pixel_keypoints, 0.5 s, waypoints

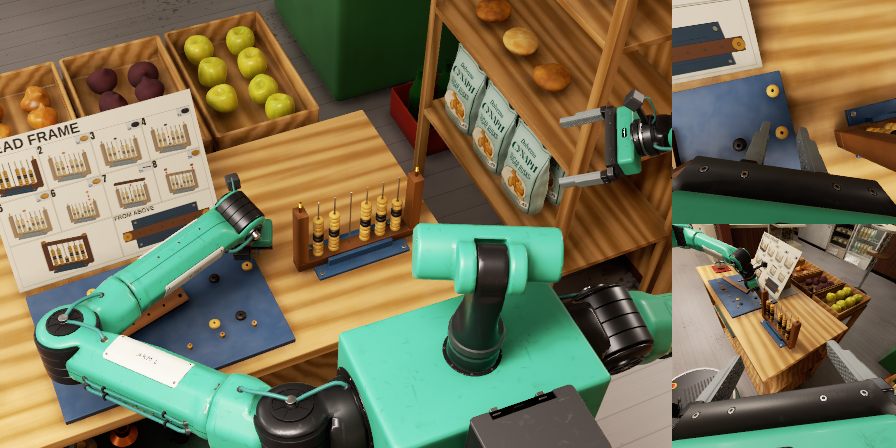R 401 -125 1750, -85 15 51, 11 -89 44, 110. L -176 47 1967, -3 29 96, 100 -1 3, 35. Base. Camera 1588, 2 -66 -75

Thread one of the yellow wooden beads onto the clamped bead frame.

R798371500728440500729344500 L406518506422543505397543506 B500500500
